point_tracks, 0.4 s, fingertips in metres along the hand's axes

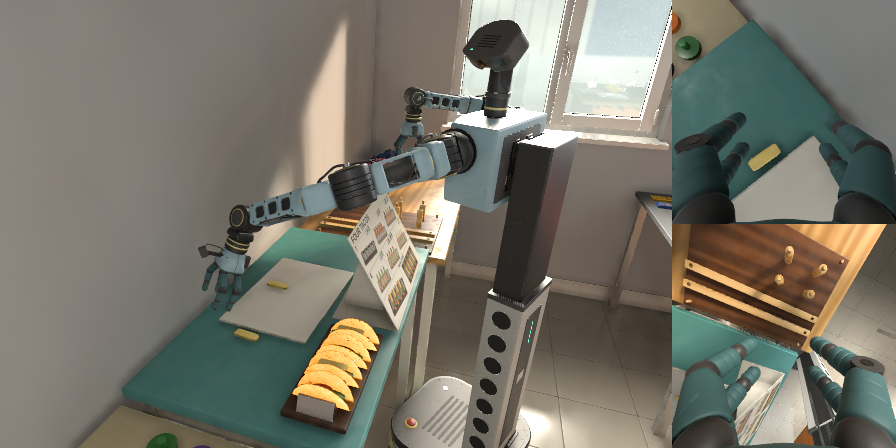R 283 -259 1724, -1 91 41, 100 -2 7, 53, tips 19 -35 131, 19 35 131, -19 35 131, -19 -35 131. L -309 187 1174, -39 91 17, -50 -36 79, 79, tips 19 48 131, 19 -47 131, -19 -48 131, -19 49 131. Base. Camera 1629, 1 -91 -42
0: (411.6, 123.8, 1.675)
1: (399.5, 155.3, 1.722)
2: (418.4, 155.1, 1.727)
3 thumb: (0.019, -0.035, 0.131)
4 index: (0.019, 0.035, 0.131)
5 middle: (-0.019, 0.035, 0.131)
6 ring: (-0.019, -0.035, 0.131)
10: (232.3, 253.5, 1.153)
11: (210.8, 285.7, 1.213)
12: (221.9, 304.3, 1.135)
13 thumb: (0.019, 0.048, 0.131)
14 index: (0.019, -0.047, 0.131)
15 middle: (-0.019, -0.048, 0.131)
16 ring: (-0.019, 0.049, 0.131)
base: (0.000, 0.000, 0.000)

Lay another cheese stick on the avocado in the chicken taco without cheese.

0: (411.5, 123.8, 1.675)
1: (399.5, 155.3, 1.722)
2: (418.4, 155.1, 1.727)
10: (237.4, 255.4, 1.154)
11: (214.6, 290.5, 1.203)
12: (233.9, 306.9, 1.136)
14 index: (0.019, -0.048, 0.131)
